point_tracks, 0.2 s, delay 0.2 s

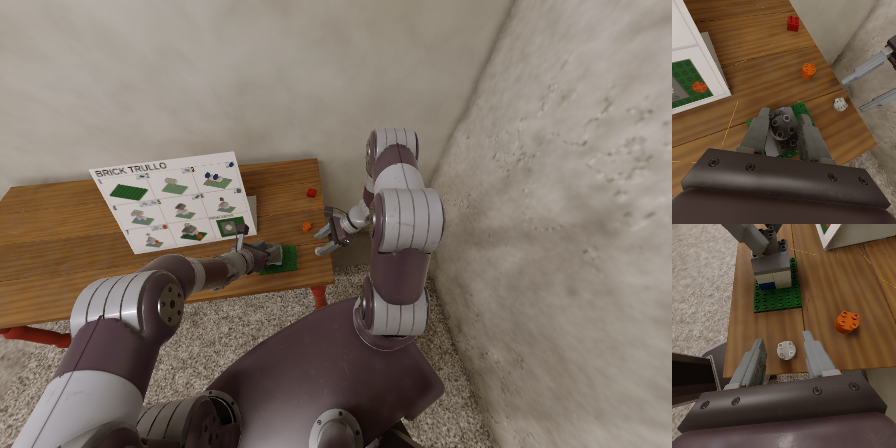R -51 67 841, -70 51 50, -21 -82 54, 51. L -215 76 791, 27 -17 95, 93 31 -21, 40. Base. Camera 789, 0 -55 -83
0: (345.5, 224.8, 0.781)
1: (321.9, 252.1, 0.822)
2: (318.1, 233.9, 0.860)
10: (244.0, 258.5, 0.678)
11: (275.7, 250.1, 0.785)
12: (259.1, 243.8, 0.798)
base: (0.000, 0.000, 0.000)

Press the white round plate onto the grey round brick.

0: (342.7, 228.9, 0.796)
1: (319.6, 255.6, 0.837)
2: (316.0, 237.7, 0.876)
10: (230.4, 254.9, 0.633)
11: (266.0, 246.5, 0.740)
12: (248.6, 239.9, 0.753)
